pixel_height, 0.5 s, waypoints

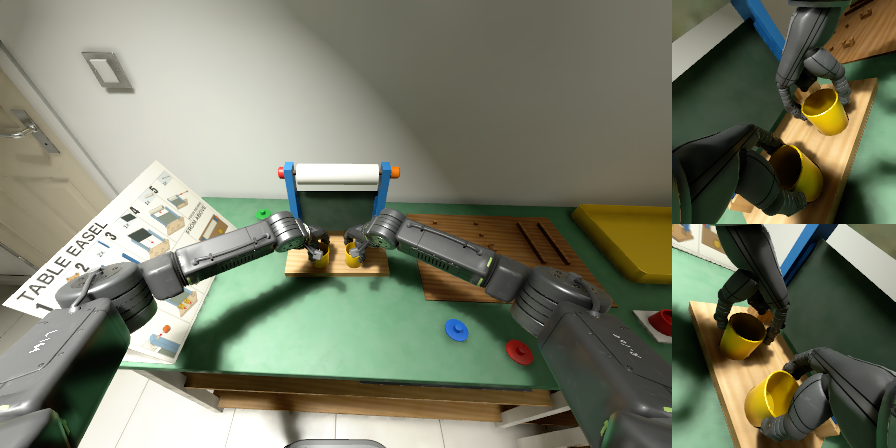R 55 564 450, -1 100 -1, -45 1 89, 48, tips 13 10 105, 21 71 105, 5 70 105, -9 36 47, -18 35 43. L -50 565 448, 3 100 1, -46 2 -89, 52, tips 13 -11 104, 20 -80 107, 5 -72 105, -9 -35 47, -18 -35 43. Base. Head 0 45. Camera 626, 0 71 71, 100 0 0

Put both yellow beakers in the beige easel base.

R354253053500500500485t500511499i498494500m500495499r500500500l500500500 L318253053500500500485t500492499i500500500m500508499r500500500l500500500 B500500500 E499500
